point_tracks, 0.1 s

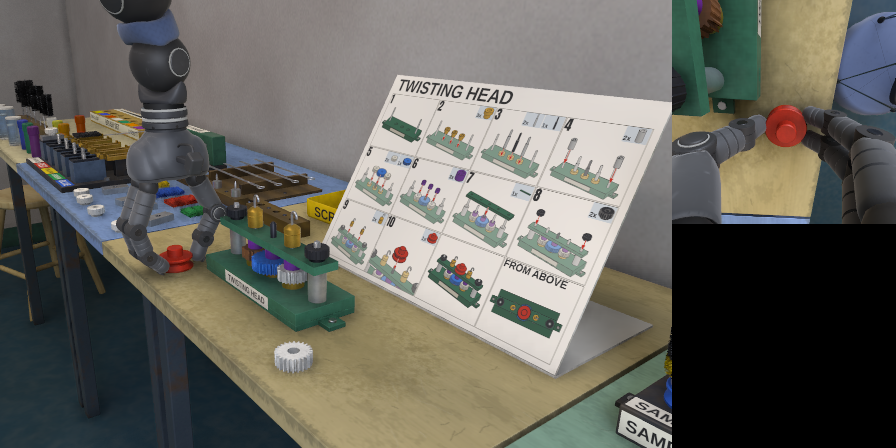R -227 40 871, 1 95 30, -80 19 -57, 39, tips 0 -31 176, 15 30 178, -15 32 178. Base. Camera 334, 0 -95 -31
0: (168.7, 169.0, 0.834)
1: (195.4, 247.0, 0.887)
2: (156.1, 255.8, 0.854)
3: (0.000, -0.031, 0.176)
4: (0.015, 0.030, 0.178)
5: (-0.015, 0.032, 0.178)
base: (0.000, 0.000, 0.000)

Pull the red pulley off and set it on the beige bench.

0: (168.6, 169.0, 0.834)
1: (191.0, 248.0, 0.883)
2: (160.7, 254.8, 0.857)
3: (0.000, -0.032, 0.176)
4: (0.015, 0.029, 0.177)
5: (-0.015, 0.031, 0.177)
